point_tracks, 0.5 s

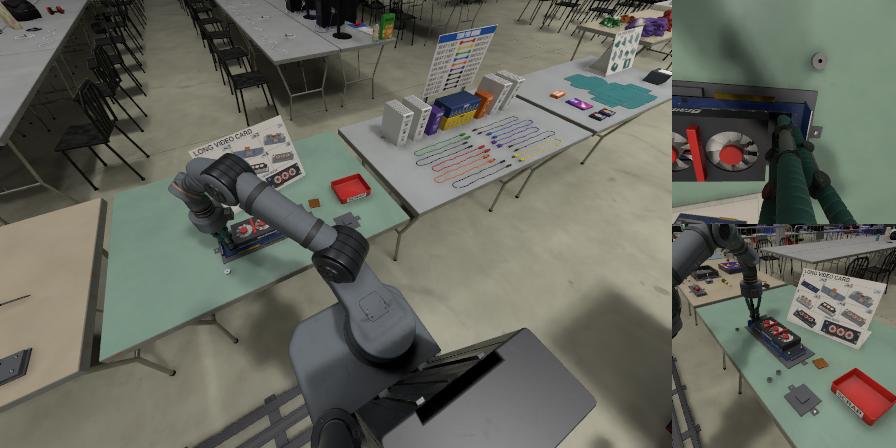R -413 75 865, 0 59 80, -25 78 -58, 11. Base. Camera 799, 0 -59 -81
0: (214.6, 224.1, 0.769)
1: (230.1, 239.2, 0.874)
2: (226.0, 245.8, 0.856)
base: (0.000, 0.000, 0.000)

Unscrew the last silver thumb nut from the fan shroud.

0: (215.7, 225.8, 0.776)
1: (231.7, 240.8, 0.880)
2: (226.2, 246.9, 0.864)
